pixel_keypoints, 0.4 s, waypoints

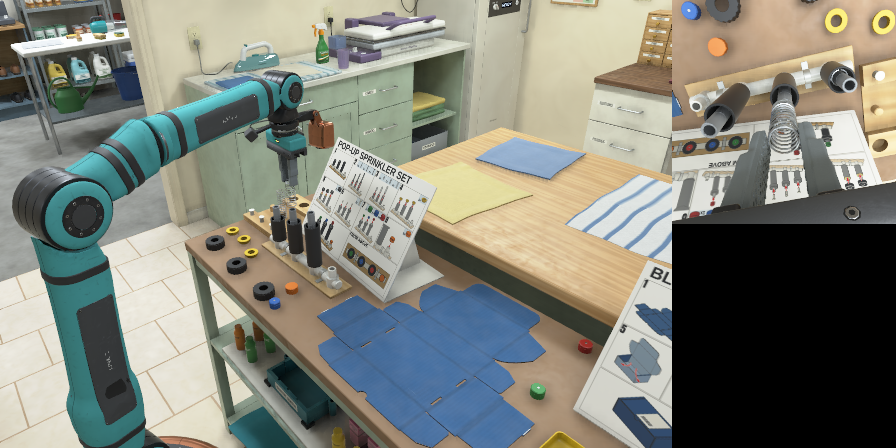R -117 -113 1319, 4 87 49, -61 -37 70, 25. Base. Camera 793, -4 -87 -49

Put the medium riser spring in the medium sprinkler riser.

R450395522459464524451457518 B500500500
